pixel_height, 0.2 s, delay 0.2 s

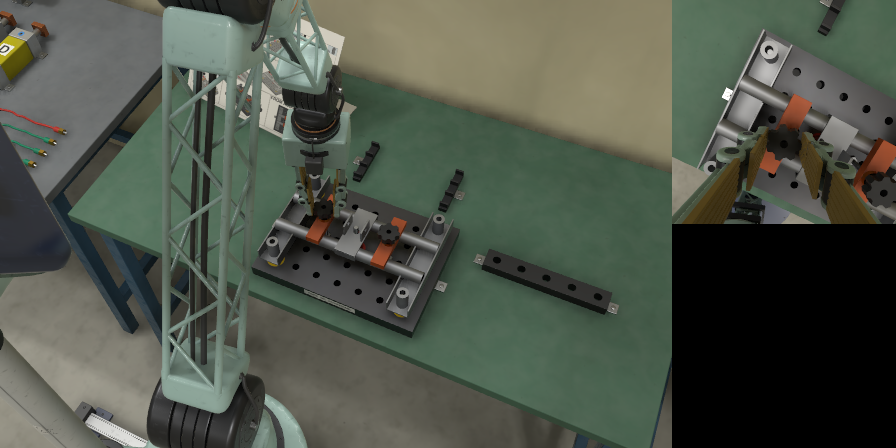R -76 1216 909, 0 100 0, 99 0 -11, 44. Base. Camera 1368, -3 82 57, 100 4 0

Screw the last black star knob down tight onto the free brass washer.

R322203151500500500513 B500500500
